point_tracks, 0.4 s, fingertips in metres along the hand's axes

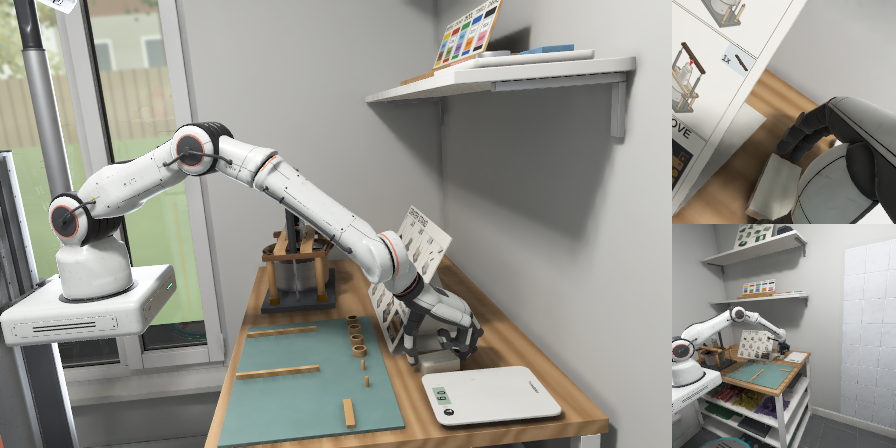R 217 276 1082, 3 93 37, 97 -12 22, 88, tips 21 13 177, 34 122 178, 9 122 178, -14 57 93, -30 56 84. Base. Camera 554, -8 -97 -21
0: (439.0, 303.2, 1.037)
1: (412.7, 356.4, 1.070)
2: (459.3, 347.5, 1.094)
3 thumb: (0.021, 0.013, 0.177)
4 index: (0.034, 0.122, 0.178)
5 middle: (0.009, 0.122, 0.178)
6 ring: (-0.014, 0.057, 0.093)
7 little: (-0.030, 0.056, 0.084)
base: (0.000, 0.000, 0.000)

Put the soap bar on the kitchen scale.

0: (439.2, 310.5, 1.040)
1: (412.8, 363.4, 1.072)
2: (460.0, 354.1, 1.097)
3 thumb: (0.021, 0.011, 0.177)
4 index: (0.034, 0.123, 0.178)
6 ring: (-0.014, 0.057, 0.094)
7 little: (-0.030, 0.056, 0.085)
